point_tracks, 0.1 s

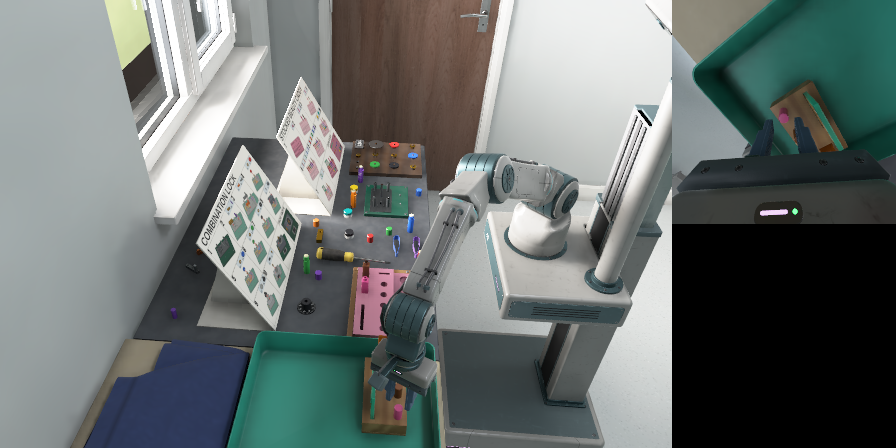R 122 334 1047, 0 79 61, -84 -33 43, 30. Base. Camera 1005, 0 -79 -61
0: (403.6, 356.7, 0.974)
1: (410.4, 403.3, 1.037)
2: (387.4, 391.2, 1.058)
base: (0.000, 0.000, 0.000)

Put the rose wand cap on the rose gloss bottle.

0: (403.4, 357.9, 0.976)
1: (410.3, 404.3, 1.038)
2: (387.3, 392.2, 1.060)
